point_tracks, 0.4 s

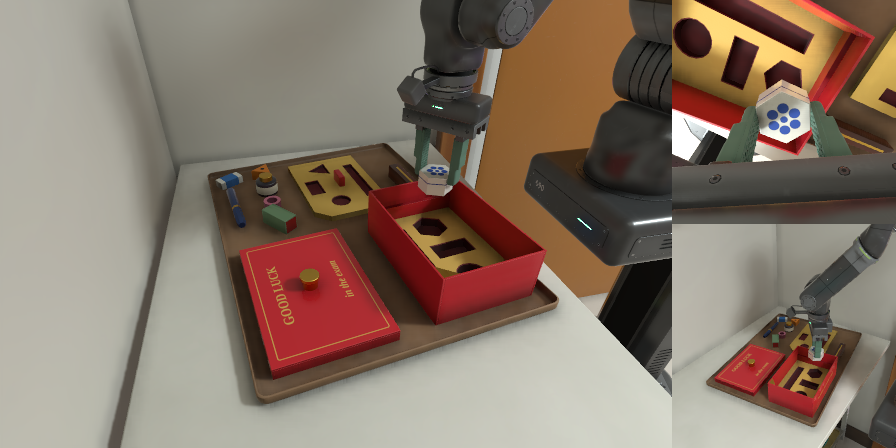R 155 -82 637, 2 81 58, -76 -36 53, 45. Base. Camera 433, -2 -82 -58
0: (446.8, 91.7, 0.567)
1: (455.7, 176.1, 0.620)
2: (417.7, 163.7, 0.654)
base: (0.000, 0.000, 0.000)

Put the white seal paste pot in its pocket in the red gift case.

0: (442.8, 127.0, 0.596)
1: (449.2, 204.0, 0.651)
2: (417.5, 192.2, 0.681)
